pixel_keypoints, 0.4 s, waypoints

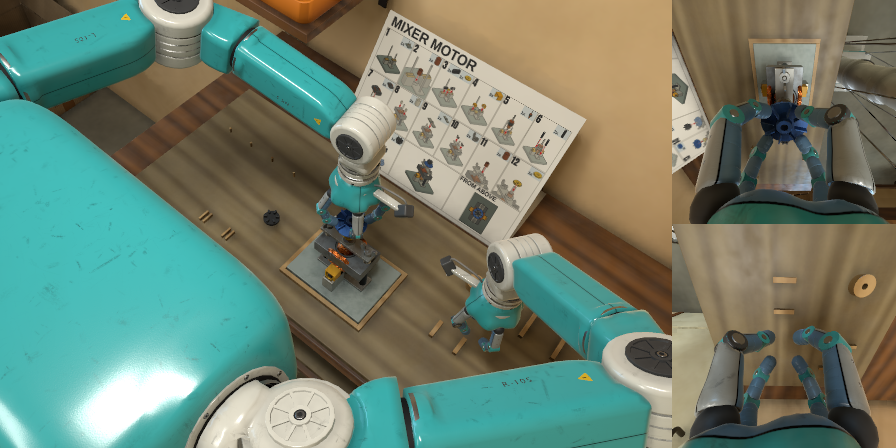R 232 167 998, -5 54 84, 99 -8 11, 31, tips 0 -22 123, 22 0 123, 0 22 123, -22 0 123. L 26 -8 1000, -5 54 84, 10 84 -54, 39, tips 0 25 122, 27 0 122, 0 -28 122, -28 0 122. Base. Camera 1034, 6 -54 -84

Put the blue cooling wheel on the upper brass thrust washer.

R663603500625655500658651500t500500500i500500500m500500500r500500501 L521428508516513512513478503t500489496i482500493m500517494r518500493
